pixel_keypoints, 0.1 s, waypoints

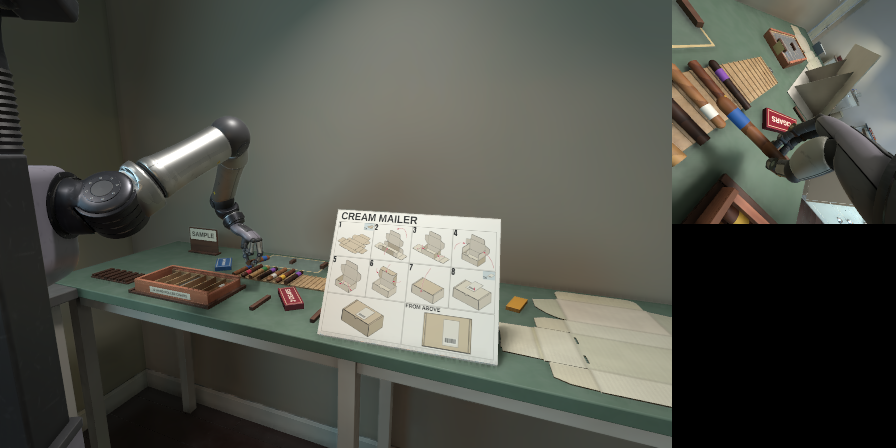R -253 110 1041, -4 99 12, 93 8 -36, 11, tips 13 27 105, 20 51 105, 6 51 105, -8 35 49. Base. Camera 411, 1 -98 -20

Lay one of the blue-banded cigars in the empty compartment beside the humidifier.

R382494490380553488385555492t501507498i499496499m500497499r500500500 B500500500
